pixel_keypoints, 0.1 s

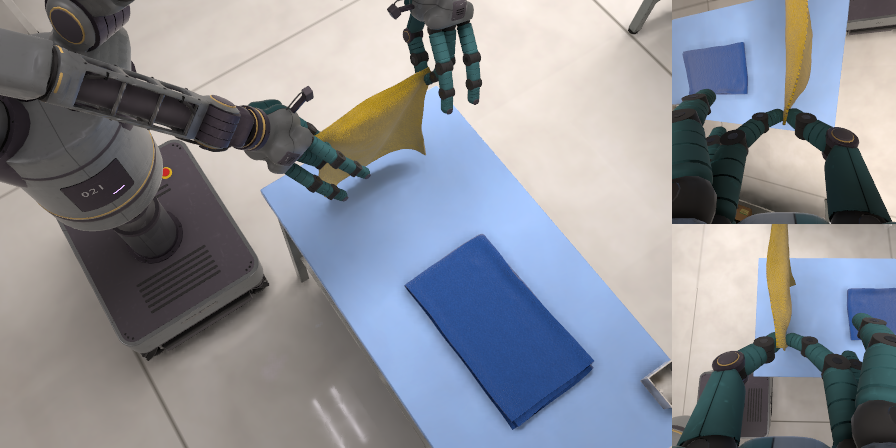R -38 -182 1454, 51 0 86, 56 76 -33, 0, tips 0 -14 233, 37 124 232, 0 14 235, -37 124 232. L 208 -349 1488, -2 70 71, -51 -62 59, 0, tips 0 17 232, 37 -124 232, 0 -11 235, -37 -124 232. Camera 2396, -5 -37 -93

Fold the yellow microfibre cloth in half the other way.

R451367500480372500485382500t500519491i500500500m500473488r500501500 L595200502587269502591275502t500483493i500499500m500527486r500500500
